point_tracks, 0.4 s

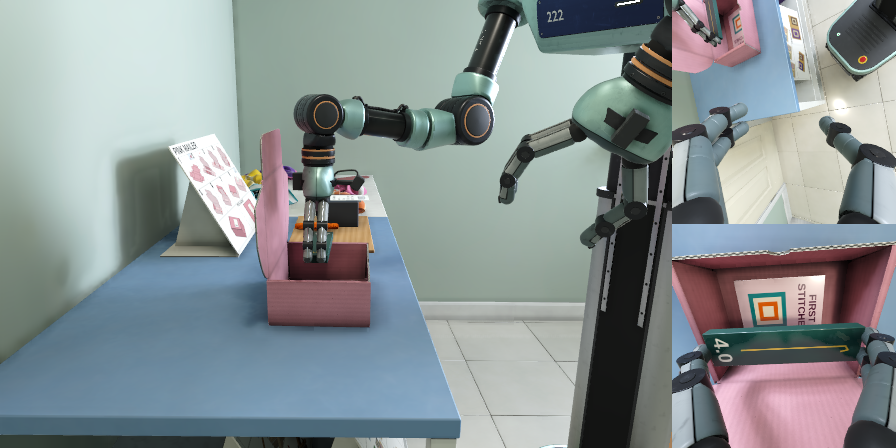R -32 37 933, 0 97 24, -5 24 -97, 126, tips 0 -86 138, 12 86 140, -12 86 140. L 231 -14 541, -35 73 59, 84 52 -13, 79, tips 0 48 145, 12 -48 146, -12 -48 146. Base. Camera 373, 0 -97 -24
0: (317.4, 178.6, 0.904)
1: (320.9, 232.7, 1.003)
2: (314.2, 254.9, 0.862)
3: (0.000, -0.086, 0.138)
4: (0.012, 0.086, 0.140)
5: (-0.012, 0.086, 0.140)
10: (628.8, 114.0, 0.470)
11: (592.8, 233.7, 0.534)
12: (509.6, 186.0, 0.547)
13: (0.000, 0.048, 0.145)
14: (0.012, -0.048, 0.146)
15: (-0.012, -0.048, 0.146)
base: (0.000, 0.000, 0.000)

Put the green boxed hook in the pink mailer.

0: (318.1, 210.4, 0.921)
1: (321.5, 260.4, 1.021)
2: (315.0, 286.7, 0.880)
3: (0.000, -0.074, 0.144)
4: (0.012, 0.076, 0.144)
5: (-0.012, 0.076, 0.144)
10: (628.8, 114.1, 0.470)
11: (593.0, 233.9, 0.534)
12: (509.5, 186.2, 0.547)
13: (0.000, 0.049, 0.145)
14: (0.012, -0.048, 0.147)
